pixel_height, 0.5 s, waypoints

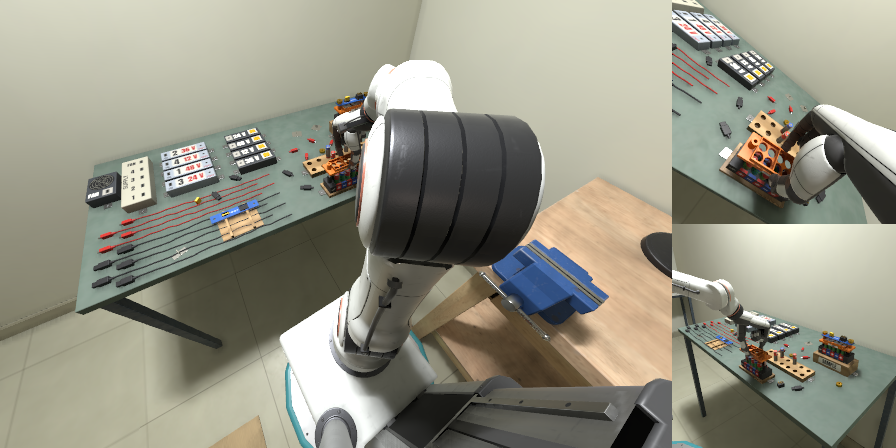R 34 473 625, 1 100 3, -50 -2 86, 28, tips 20 33 177, 21 101 178, 9 64 89, -14 61 79, -31 59 72. Base. Camera 589, 0 80 60, 100 0 0

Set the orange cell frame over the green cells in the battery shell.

R345161104500500500485t501515497i501485497m500500500r500500500l501500501 B500500500
